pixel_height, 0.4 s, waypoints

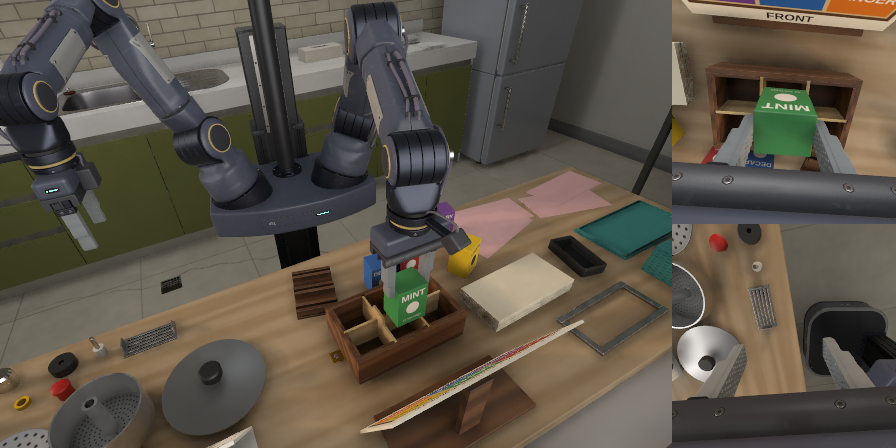R -450 347 509, 0 100 0, -34 1 94, 76. L 85 435 427, 0 100 0, -91 0 -42, 56. Base. Camera 599, -4 58 81, 100 7 0

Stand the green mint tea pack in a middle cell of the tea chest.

R092228252500500500499 L404300117500499499490 B500500500
